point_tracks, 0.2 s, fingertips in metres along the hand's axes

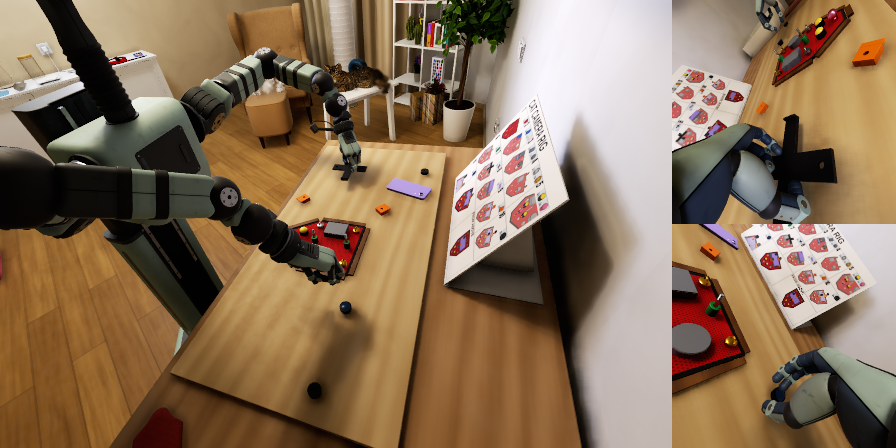R -26 113 650, 11 74 66, 99 -9 -7, 21, tips 12 22 105, 20 56 105, 5 57 106, -8 34 55. L 45 -178 1020, 11 74 67, -38 -59 71, 23, tips 13 -15 91, 13 -64 91, 5 -37 55, -9 -35 49. Base. Camera 590, -11 -74 -66
0: (313.3, 236.4, 0.570)
1: (312.8, 278.5, 0.651)
2: (332.5, 276.9, 0.648)
3 thumb: (0.012, 0.022, 0.105)
4 index: (0.020, 0.056, 0.105)
5 middle: (0.005, 0.057, 0.106)
6 ring: (-0.008, 0.034, 0.055)
10: (345.6, 133.9, 0.940)
11: (346.2, 165.1, 1.035)
12: (351.6, 171.3, 1.004)
13 thumb: (0.013, -0.015, 0.091)
14 index: (0.013, -0.064, 0.091)
15 middle: (0.005, -0.037, 0.055)
16 ring: (-0.009, -0.035, 0.049)
base: (0.000, 0.000, 0.000)

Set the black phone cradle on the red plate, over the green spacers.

0: (313.3, 236.4, 0.570)
1: (312.8, 278.6, 0.651)
2: (332.4, 277.0, 0.648)
5 middle: (0.005, 0.056, 0.106)
10: (342.6, 137.5, 0.904)
11: (343.7, 169.6, 0.999)
12: (348.8, 175.8, 0.970)
13 thumb: (0.013, -0.017, 0.090)
14 index: (0.013, -0.062, 0.091)
15 middle: (0.005, -0.037, 0.057)
16 ring: (-0.009, -0.035, 0.050)
